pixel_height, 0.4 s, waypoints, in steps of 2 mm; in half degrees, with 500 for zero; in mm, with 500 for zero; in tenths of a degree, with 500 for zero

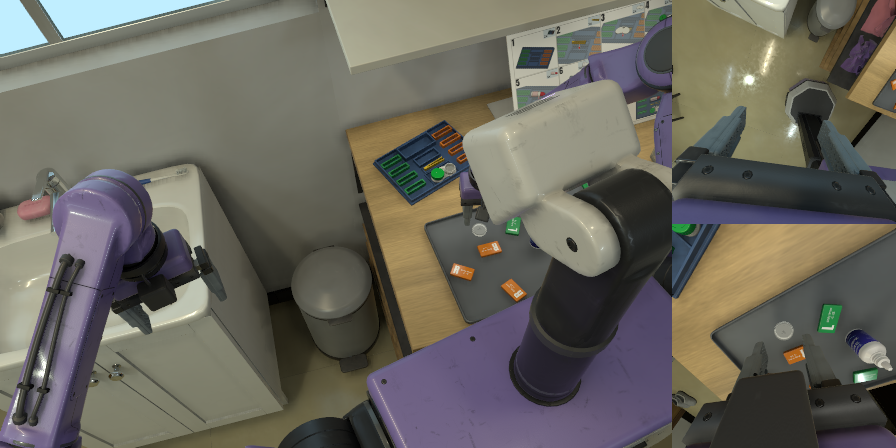R 169 965 656, 0 100 0, 100 0 -4, 48. L -294 622 321, 0 100 0, 92 0 40, 94. Base. Camera 1827, -12 82 56, 99 14 0

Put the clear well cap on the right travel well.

R480217428500500500500 L180304602500499500500 B500500500
